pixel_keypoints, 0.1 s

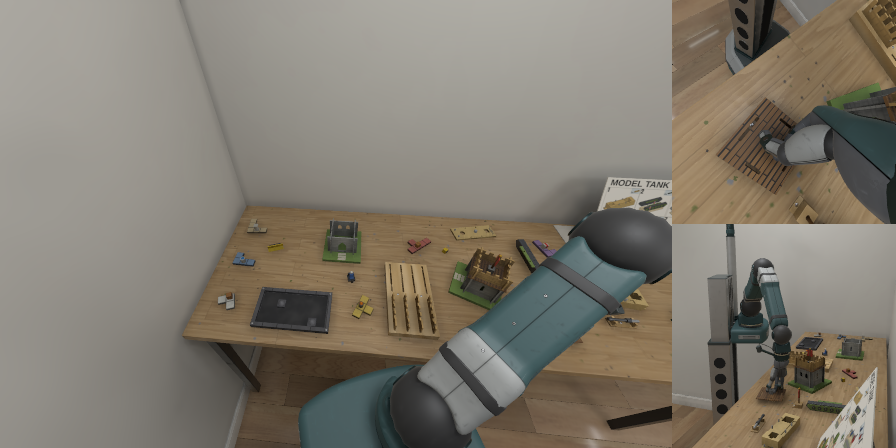R 627 270 755, 60 57 56, -80 41 44, 0, tips 52 51 112, 20 41 116, 6 43 74. Base. Camera 1552, 0 -70 -71

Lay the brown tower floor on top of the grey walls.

R709610492t495501501i500500500m500500500
